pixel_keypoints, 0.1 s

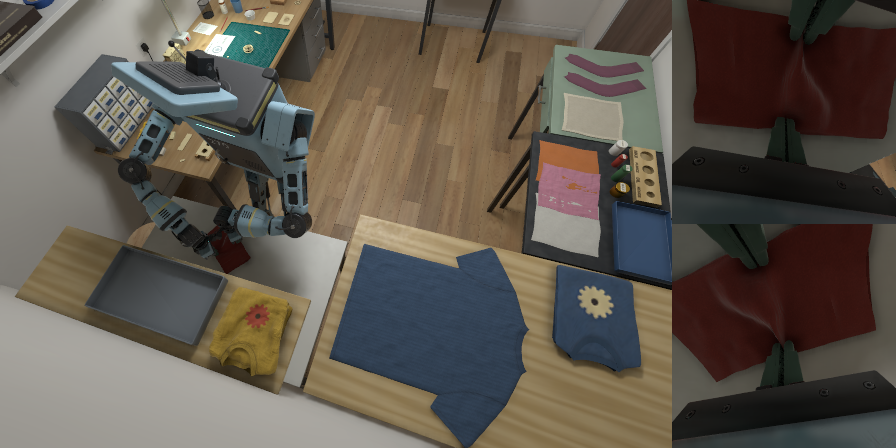R -545 129 1515, 15 41 90, 50 76 -43, 4. L -451 72 1533, -1 48 87, -49 -76 42, 1. Base. Camera 1382, -7 -45 -89

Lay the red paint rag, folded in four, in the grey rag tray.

R366527501379540499380542503 L392500493398514496401525491
